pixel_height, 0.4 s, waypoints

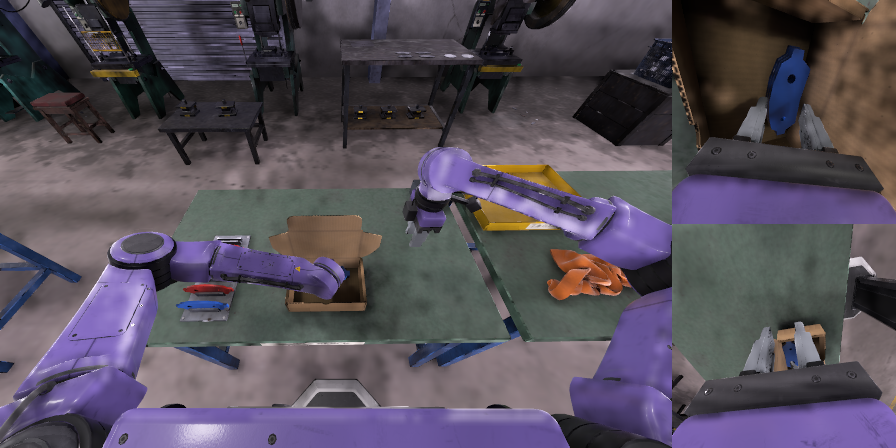R 202 464 347, 0 100 0, 2 0 -100, 31. L -30 647 329, -1 88 47, -1 -47 88, 46. Base. Head 0 50. Camera 705, 0 77 64, 100 0 0

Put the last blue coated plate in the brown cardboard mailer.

R413235241 L323267110499500500488 B500500500 E501500
